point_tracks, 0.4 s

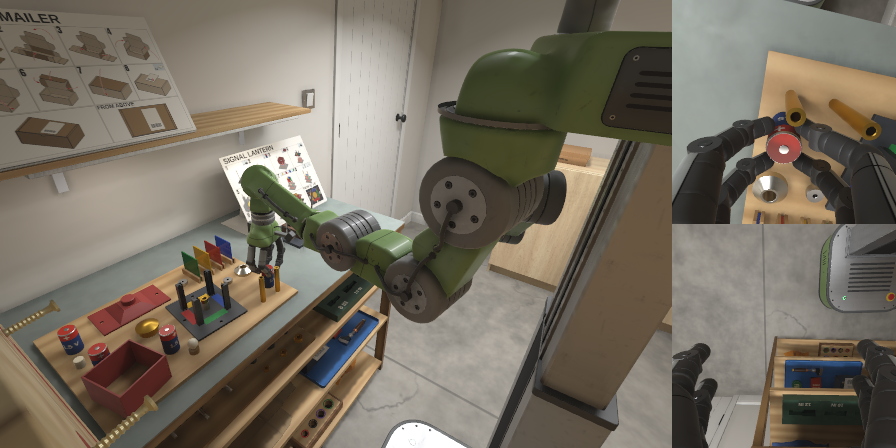R 456 19 1138, -3 88 48, -54 39 -75, 126, tips 18 -74 147, 18 74 147, -18 74 147, -18 -74 147. L -189 122 950, -3 88 48, -43 42 -80, 17, tips 18 17 147, 18 -16 147, -18 -16 147, -18 16 147. Base. Camera 635, 3 -88 -48
0: (481.2, 195.7, 1.081)
1: (477.8, 220.4, 1.193)
2: (467.1, 238.1, 1.084)
3: (0.018, -0.074, 0.147)
4: (0.018, 0.074, 0.147)
5: (-0.018, 0.074, 0.147)
6: (-0.018, -0.074, 0.147)
10: (263.3, 229.3, 0.893)
11: (262.5, 270.6, 0.935)
12: (270.3, 263.7, 0.964)
13: (0.018, 0.017, 0.147)
14: (0.018, -0.016, 0.147)
15: (-0.018, -0.016, 0.147)
16: (-0.018, 0.016, 0.147)
base: (0.000, 0.000, 0.000)

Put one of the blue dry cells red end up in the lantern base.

0: (481.3, 195.7, 1.081)
1: (477.8, 220.4, 1.193)
2: (467.1, 238.2, 1.084)
10: (263.3, 229.3, 0.893)
11: (264.3, 269.0, 0.942)
12: (268.6, 265.2, 0.958)
13: (0.018, 0.008, 0.144)
14: (0.018, -0.003, 0.142)
15: (-0.018, -0.003, 0.142)
16: (-0.018, 0.003, 0.142)
